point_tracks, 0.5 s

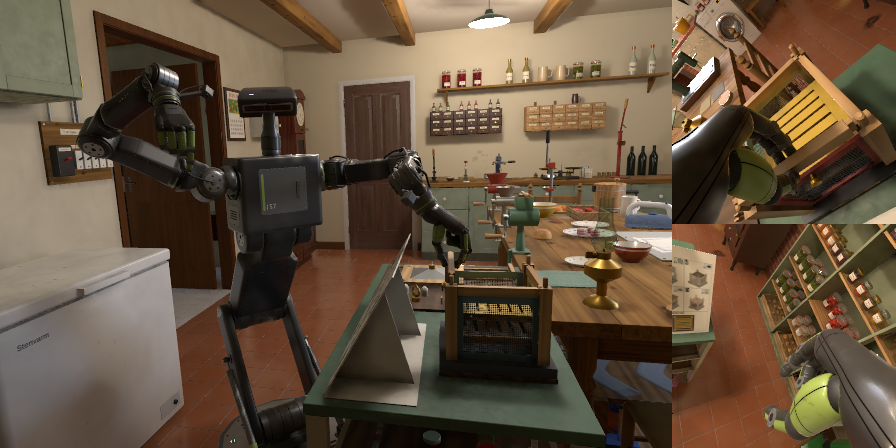R -334 -131 1006, 4 98 17, 52 13 -85, 22, tips 15 21 124, 15 72 125, 6 43 74, -10 40 66, -21 39 60. L 274 90 1075, 6 97 22, -96 0 28, 11, tips 15 -34 124, 24 -61 125, 6 -59 125, -10 -41 61, -22 -40 55. Base. Camera 514, -4 -98 -17
0: (179.5, 108.8, 0.985)
1: (183.0, 164.0, 1.023)
2: (187.4, 164.3, 0.988)
3: (0.015, 0.021, 0.124)
4: (0.015, 0.072, 0.125)
5: (0.006, 0.043, 0.074)
6: (-0.010, 0.040, 0.066)
7: (-0.021, 0.039, 0.060)
10: (449.8, 211.3, 1.049)
11: (443.4, 260.5, 1.079)
12: (456.9, 260.8, 1.070)
13: (0.015, -0.034, 0.124)
14: (0.024, -0.061, 0.125)
15: (0.006, -0.059, 0.125)
16: (-0.010, -0.041, 0.061)
17: (-0.022, -0.040, 0.055)
base: (0.000, 0.000, 0.000)

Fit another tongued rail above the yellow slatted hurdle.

0: (179.6, 108.8, 0.985)
1: (183.0, 164.0, 1.023)
2: (187.4, 164.3, 0.988)
5: (0.006, 0.043, 0.075)
10: (449.9, 213.9, 1.048)
11: (445.9, 263.1, 1.077)
12: (454.5, 263.4, 1.071)
13: (0.014, -0.037, 0.123)
14: (0.024, -0.059, 0.125)
15: (0.006, -0.057, 0.124)
17: (-0.021, -0.040, 0.054)
